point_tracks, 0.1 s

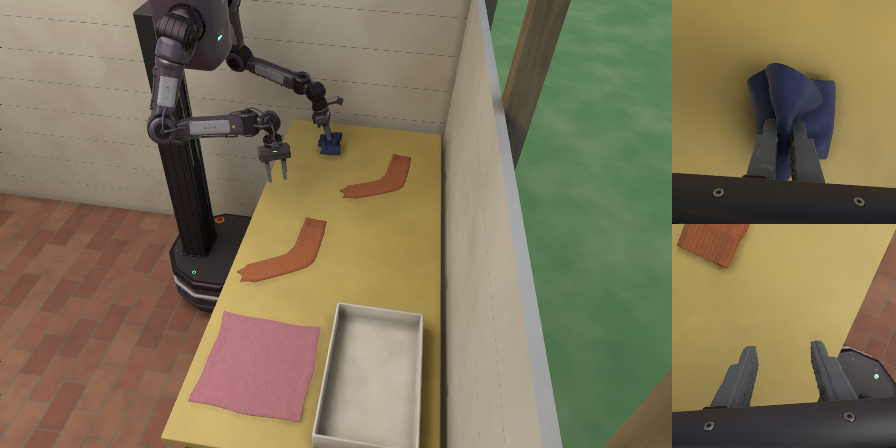R -215 -171 1880, 7 89 44, -95 20 -25, 45. L -29 -378 2216, 26 78 56, -8 60 -80, 10. Base. Camera 1280, 3 -74 -68
0: (272.4, 144.9, 1.827)
1: (285.0, 174.9, 1.889)
2: (267.6, 177.9, 1.872)
10: (320.6, 110.4, 2.148)
11: (328.1, 137.2, 2.204)
12: (328.7, 133.9, 2.228)
base: (0.000, 0.000, 0.000)

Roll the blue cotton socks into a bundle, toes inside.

0: (272.3, 144.9, 1.827)
1: (284.9, 174.8, 1.889)
2: (267.6, 177.9, 1.872)
10: (321.0, 110.4, 2.173)
11: (328.3, 137.2, 2.224)
12: (328.9, 134.7, 2.246)
